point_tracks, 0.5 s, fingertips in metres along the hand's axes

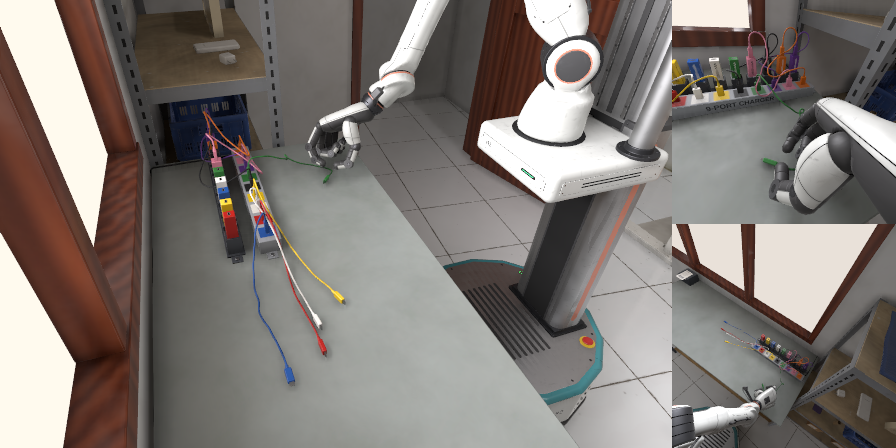R -18 -149 1227, -17 97 18, -93 -21 29, 8, tips 24 46 155, 25 88 157, 9 62 105, -14 57 94, -30 56 85. Base. Camera 651, 0 -80 -61
0: (335.9, 123.3, 1.206)
1: (333.3, 168.9, 1.223)
2: (323.7, 167.0, 1.231)
3 thumb: (0.024, 0.046, 0.155)
4 index: (0.025, 0.088, 0.157)
5 middle: (0.009, 0.062, 0.105)
6 ring: (-0.014, 0.057, 0.094)
7 little: (-0.030, 0.056, 0.085)
base: (0.000, 0.000, 0.000)

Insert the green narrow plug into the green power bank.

0: (333.6, 134.6, 1.201)
1: (330.3, 180.1, 1.220)
2: (320.8, 178.0, 1.228)
6 ring: (-0.014, 0.058, 0.093)
